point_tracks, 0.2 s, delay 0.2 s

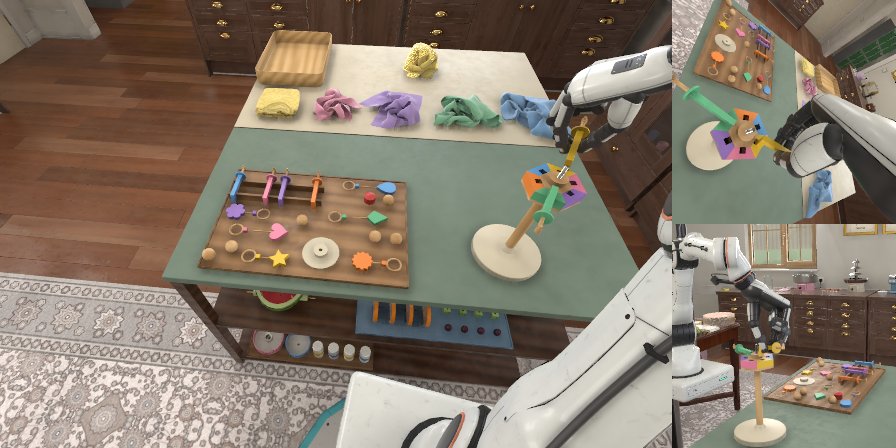R 480 -161 663, 21 51 83, -82 -37 44, 6, tips 21 52 176, 32 78 178, 8 79 177, -15 61 80, -31 59 73. Base. Camera 1513, 0 -62 -79
0: (601.6, 92.3, 0.564)
1: (581.5, 144.4, 0.658)
2: (567.1, 141.0, 0.669)
3: (0.021, 0.052, 0.176)
4: (0.032, 0.078, 0.178)
5: (0.008, 0.079, 0.177)
6: (-0.015, 0.061, 0.080)
7: (-0.031, 0.059, 0.073)
base: (0.000, 0.000, 0.000)

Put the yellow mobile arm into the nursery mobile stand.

0: (595.7, 96.0, 0.571)
1: (575.4, 146.6, 0.666)
2: (564.2, 144.0, 0.675)
3: (0.026, 0.087, 0.161)
4: (0.030, 0.060, 0.170)
5: (0.007, 0.063, 0.170)
6: (-0.015, 0.062, 0.079)
7: (-0.030, 0.059, 0.073)
